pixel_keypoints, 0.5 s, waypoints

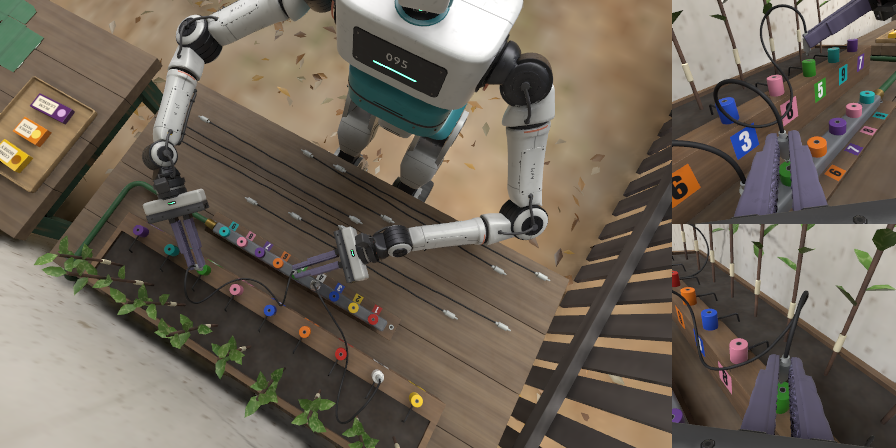R -334 93 892, 24 95 20, -97 25 -5, 11. L -93 119 947, -92 30 24, -25 -94 24, 11. Base. Camera 1040, -2 -24 -97

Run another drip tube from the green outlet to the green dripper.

R345487516365556515357559516 L505550516461564514463574517 B500500500
